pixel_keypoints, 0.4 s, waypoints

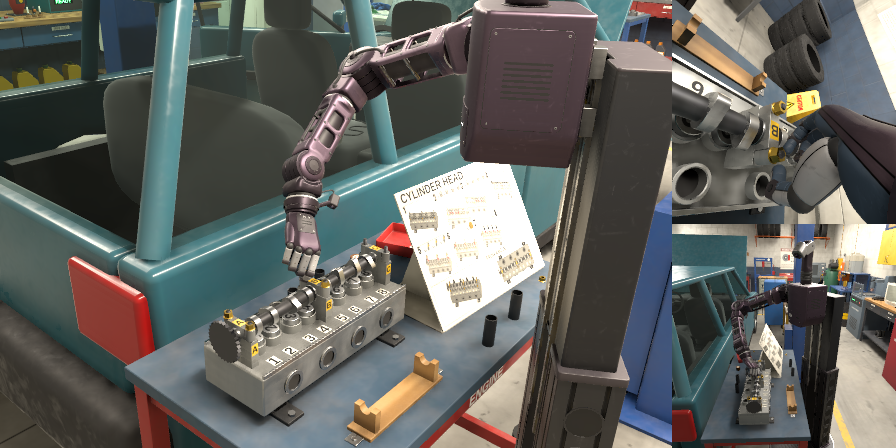R -70 99 1204, -31 91 29, 34 39 -85, 7, tips 15 26 90, 15 53 92, 5 37 62, -8 34 55, -18 33 50. Base. Camera 1559, 2 -91 -41

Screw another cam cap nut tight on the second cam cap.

R484489502463574500466581504t500500500i500500500m500500499r500500500l500500500 B500500500
